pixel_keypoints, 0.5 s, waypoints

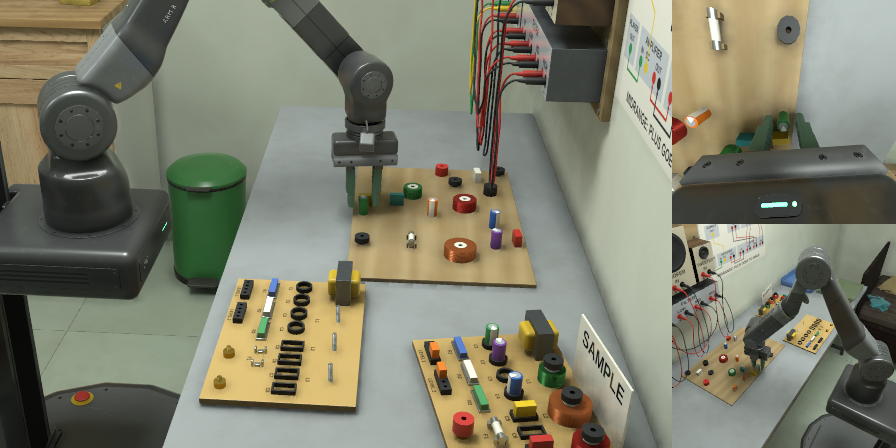R 48 -45 1610, -1 89 46, -100 4 -9, 32. Base. Camera 735, 1 -89 -46

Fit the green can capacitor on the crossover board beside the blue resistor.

R528371501534464500518465502 B499500500
